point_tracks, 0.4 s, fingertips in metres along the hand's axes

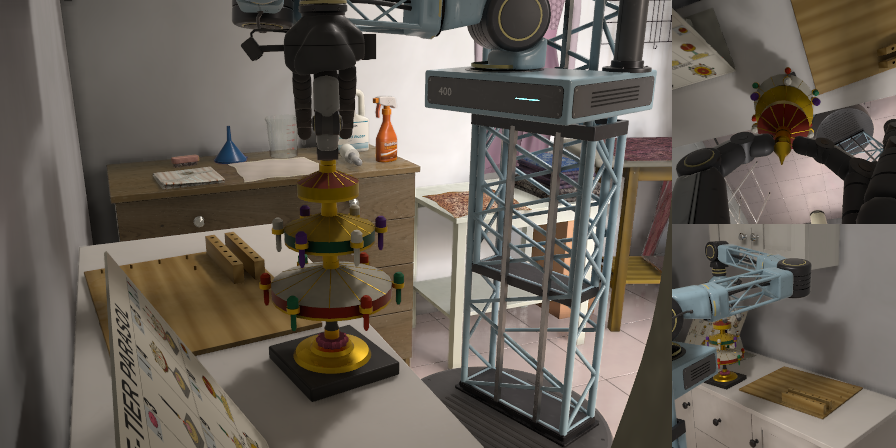R -12 -91 863, 2 96 29, -4 -29 96, 20, tips 0 -23 158, 30 124 157, 0 20 160, -30 124 158. Base. Camera 1283, -2 -95 -30
0: (323.5, 59.6, 0.828)
1: (326.4, 156.6, 0.844)
2: (325.7, 150.9, 0.882)
3 thumb: (0.000, -0.023, 0.158)
4 index: (0.030, 0.124, 0.157)
5 middle: (0.000, 0.020, 0.160)
6 ring: (-0.030, 0.124, 0.158)
base: (0.000, 0.000, 0.000)

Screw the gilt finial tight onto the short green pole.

0: (323.8, 59.9, 0.828)
1: (324.6, 156.4, 0.847)
2: (327.8, 151.5, 0.879)
3 thumb: (0.000, -0.025, 0.158)
5 middle: (0.000, 0.012, 0.160)
6 ring: (-0.030, 0.126, 0.156)
